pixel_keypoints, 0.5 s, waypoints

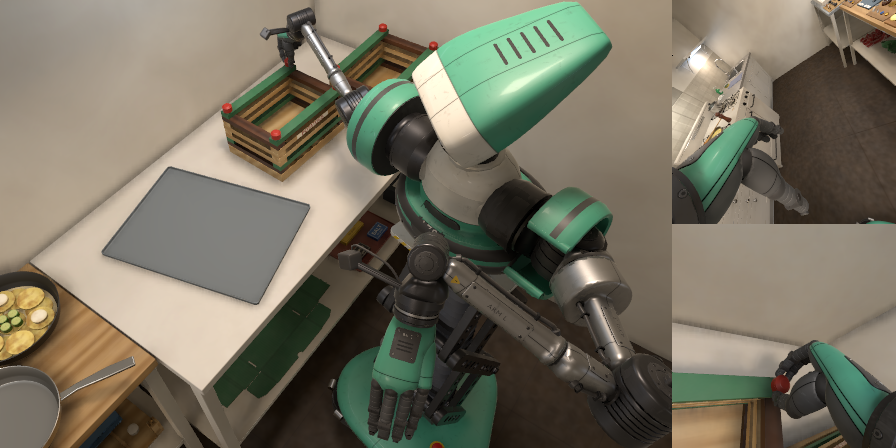R -147 -506 1795, 2 62 78, -40 -71 58, 19, tips 15 29 124, 23 63 126, 6 64 125, -10 43 56, -22 42 51. L 76 238 828, 4 64 77, 33 -73 59, 96, tips 15 12 123, 21 -106 124, 4 -106 125, -13 -107 122, -28 -104 102. Base. Camera 1244, -3 -63 -77

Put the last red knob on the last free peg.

R448205501453260503451253499t500508498i500496499m500496499r500500500l501499501 L555687500
